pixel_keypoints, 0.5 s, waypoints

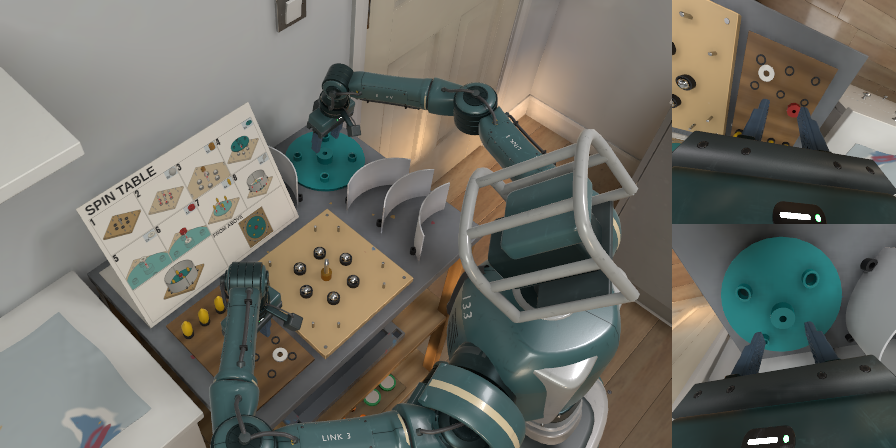R -25 -203 1668, -15 50 85, -68 58 -46, 56. L -151 219 1305, -2 60 80, -61 62 -49, 41. Base. Camera 1282, 2 -60 -80

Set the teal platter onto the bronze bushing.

R495339512 L398670502396735500412695503 B500500500
